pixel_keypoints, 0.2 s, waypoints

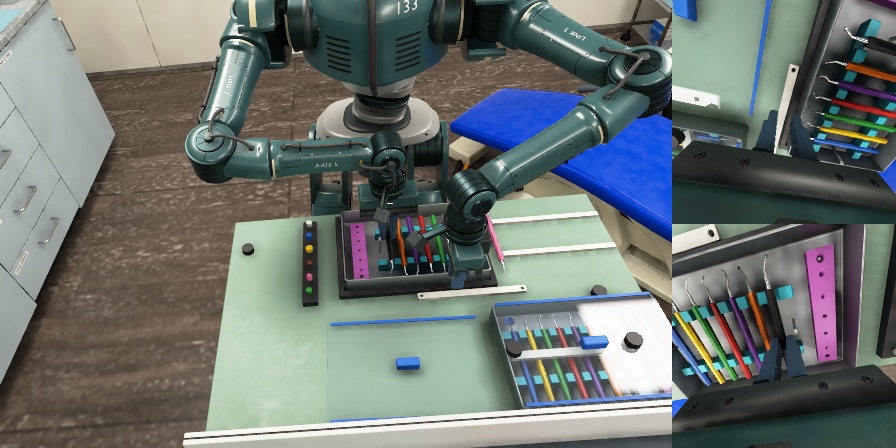R 107 17 1011, 8 69 72, -100 8 3, 9. L 220 96 900, 7 68 73, -4 -73 69, 19. Base. Camera 1647, -8 -69 -72

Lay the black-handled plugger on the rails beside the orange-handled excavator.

R550449503555512502545513502 L630513501620562504624592499 B500500500
